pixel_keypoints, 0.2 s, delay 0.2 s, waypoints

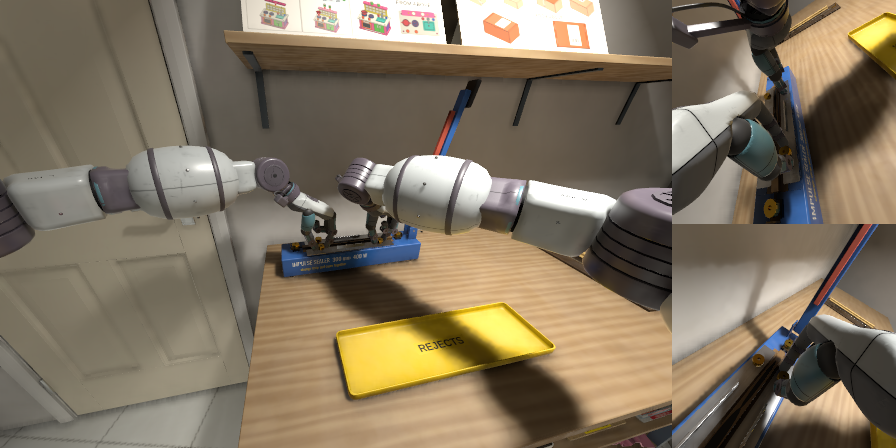R 140 43 714, -4 81 58, 90 -22 38, 5, tips 22 40 153, 24 76 154, 9 54 82. L -47 60 676, 3 90 44, -89 22 -39, 4, tips 21 -41 153, 24 -77 155, 9 -55 80. Base. Head 14 26. Camera 448, 0 -90 -44

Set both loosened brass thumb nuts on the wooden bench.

R549466494540516498545514493t501516495i503485495m500501497 L481470496481526499486524494t504483495i502516495m500499498 B500500500
